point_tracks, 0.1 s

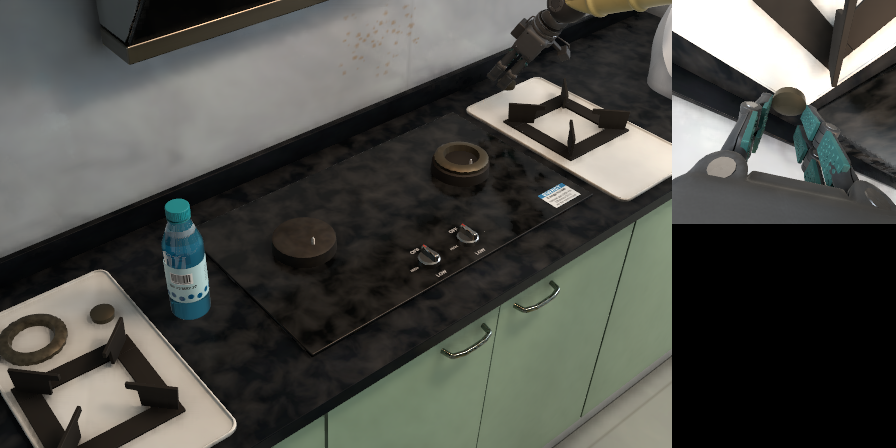R 383 -344 1955, -43 51 75, -52 53 -67, 40. Base. Camera 1040, 0 -78 -62
0: (535.1, 36.8, 1.866)
1: (508.4, 66.7, 1.975)
2: (498.0, 77.7, 1.935)
base: (0.000, 0.000, 0.000)

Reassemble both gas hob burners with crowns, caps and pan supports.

0: (528.7, 41.7, 1.828)
1: (500.4, 73.3, 1.933)
2: (492.3, 82.2, 1.901)
